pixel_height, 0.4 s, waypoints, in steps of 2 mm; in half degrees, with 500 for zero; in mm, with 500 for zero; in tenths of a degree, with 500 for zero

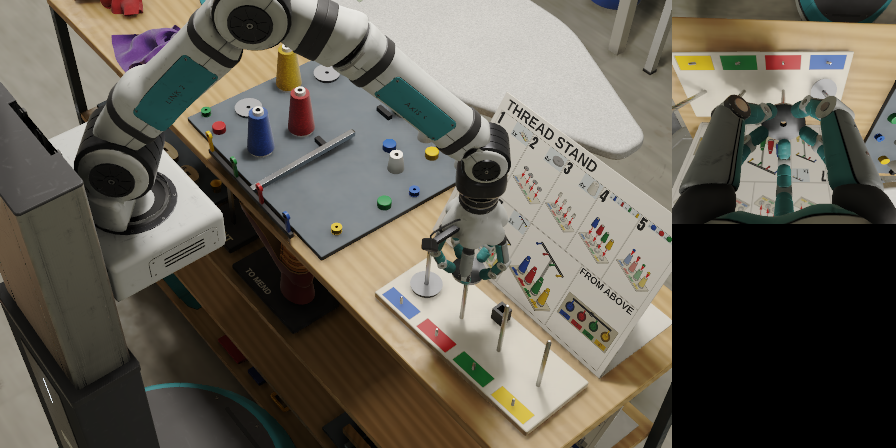R 212 1263 1061, 0 100 0, 26 0 97, 41, tips 0 -27 146, 27 -9 146, 17 23 146, -18 25 146, -28 -9 146. Base. Camera 2259, 0 74 67, 100 0 0

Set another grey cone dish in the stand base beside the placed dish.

R465282474500500500485t500514493i479507489m488483490r513482489l521507489 B500500500
